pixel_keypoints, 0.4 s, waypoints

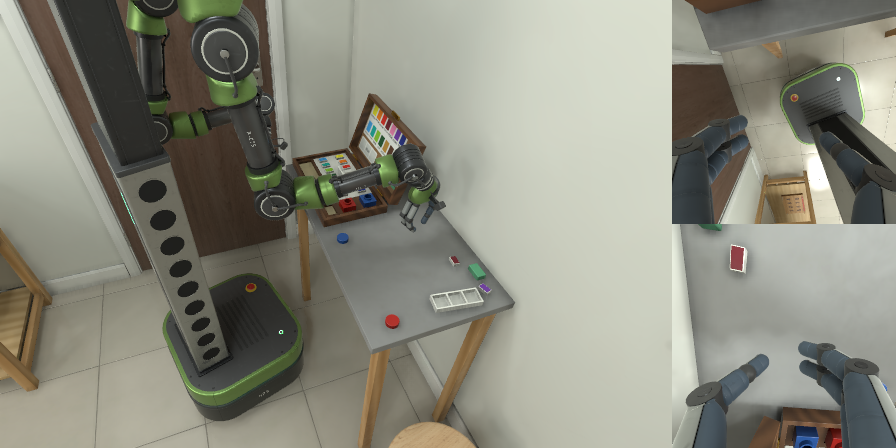R 238 -5 1200, -2 75 66, -85 34 -41, 32, tips 0 -25 145, 12 24 147, -12 24 147. L -259 -181 1467, -10 72 69, 8 69 -72, 78, tips 0 48 145, 12 -47 147, -12 -47 146. Base. Camera 1700, 2 -73 -68

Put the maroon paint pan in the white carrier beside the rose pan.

R630478469629527464610532469t500500500i500500500m500500500 L426380500426436497427410503t500500500i500500500m500500500 B500500500
